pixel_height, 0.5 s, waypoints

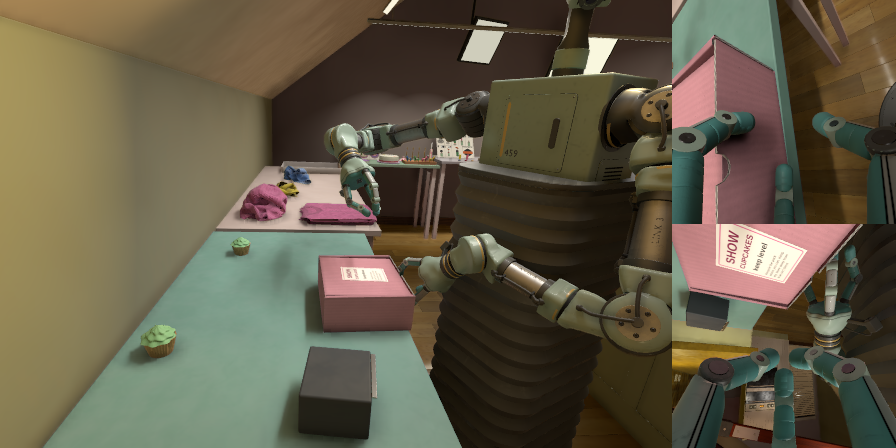R 101 232 869, 36 67 -65, 92 -38 11, 11, tips 0 -14 147, 12 7 146, -12 7 147. L 211 435 845, -44 67 60, 89 28 35, 59, tips 0 38 147, 33 -19 147, -33 -19 146. Base. Camera 480, 1 30 95, 100 -4 0

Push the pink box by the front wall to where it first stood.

R371208247500500500501t500499500i500500500m500500500 L393286044500500500499t500500500i500500500m500500500 B500500500
